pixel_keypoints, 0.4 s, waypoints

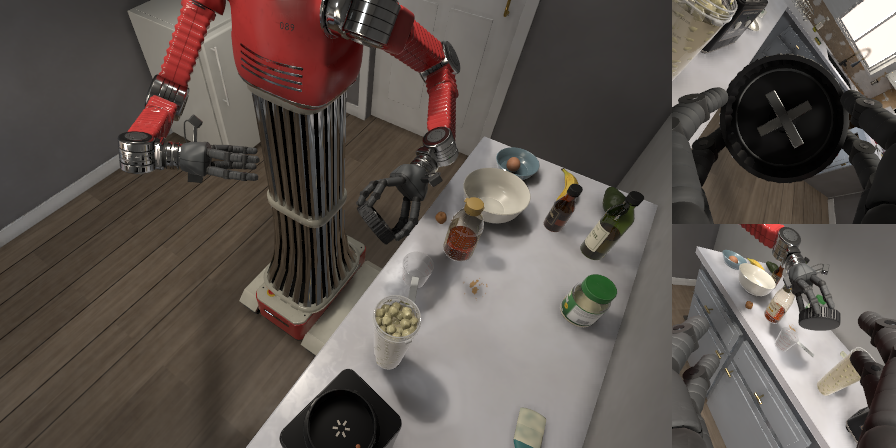R -188 -136 940, 97 6 23, 20 30 -93, 118, tips 18 -67 147, 18 67 147, -18 67 147, -18 -67 147. L 101 -13 947, -63 73 -27, -63 -68 -37, 89, tips 19 53 147, 18 -53 148, -18 -53 148, -18 54 147. Camera 975, 0 -63 -78

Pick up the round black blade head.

R387440531437437533443442526t500501500i500500500m500500500r500500500 L552429563508427549522483526t499467496i501549490m501549490r501449490
